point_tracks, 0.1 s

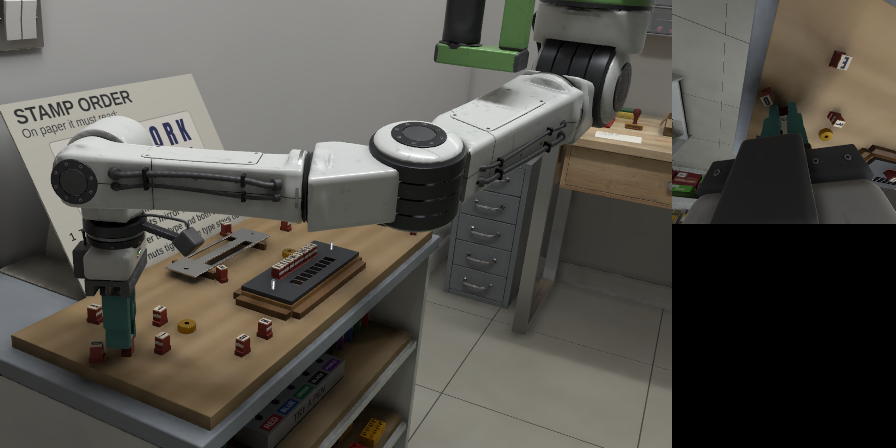R -260 132 845, -7 93 36, -4 -36 93, 13. Base. Camera 487, 7 -93 -35
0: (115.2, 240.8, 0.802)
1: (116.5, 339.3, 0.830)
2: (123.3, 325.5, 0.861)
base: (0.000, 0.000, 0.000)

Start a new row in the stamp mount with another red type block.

0: (114.8, 231.5, 0.798)
1: (117.3, 328.0, 0.832)
2: (121.4, 319.8, 0.851)
